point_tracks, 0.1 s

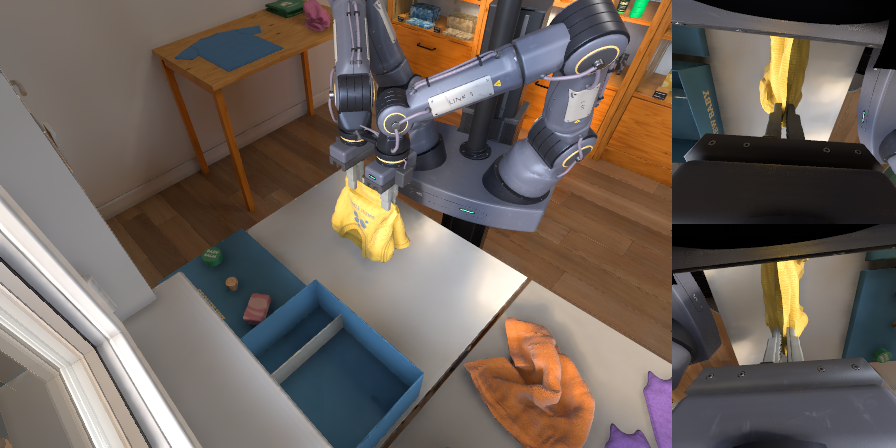R 46 -99 941, 4 70 72, -72 52 -46, 7. L 116 -47 885, 5 70 72, 72 -52 46, 6. Base. Camera 814, -6 -69 -72
0: (353.8, 137.5, 0.855)
1: (358.3, 178.2, 0.947)
2: (350.3, 183.5, 0.935)
10: (390.5, 157.7, 0.799)
11: (391.4, 198.8, 0.891)
12: (383.7, 204.7, 0.879)
base: (0.000, 0.000, 0.000)

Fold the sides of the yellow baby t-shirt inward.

0: (354.8, 133.9, 0.843)
1: (358.1, 176.1, 0.934)
2: (350.8, 180.8, 0.922)
10: (392.0, 154.1, 0.787)
11: (392.1, 197.0, 0.877)
12: (384.9, 202.3, 0.866)
